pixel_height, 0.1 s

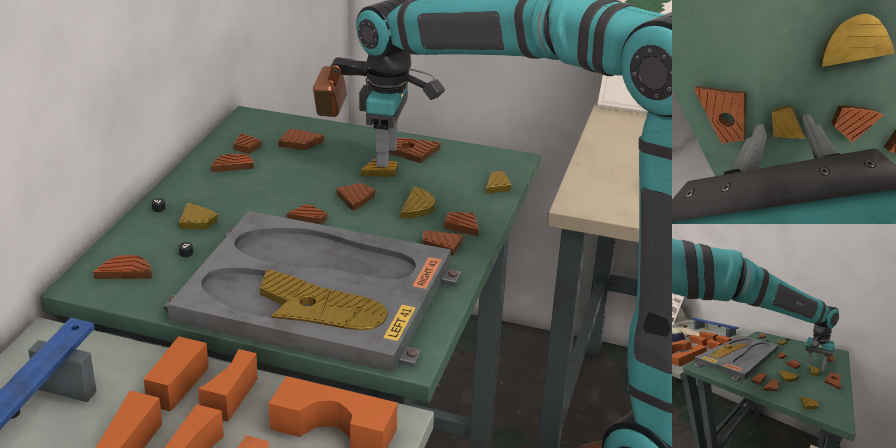R 78 891 1694, 0 100 0, -26 0 -97, 52. Camera 930, 0 52 85, 100 1 0

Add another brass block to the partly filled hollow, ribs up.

R386155031
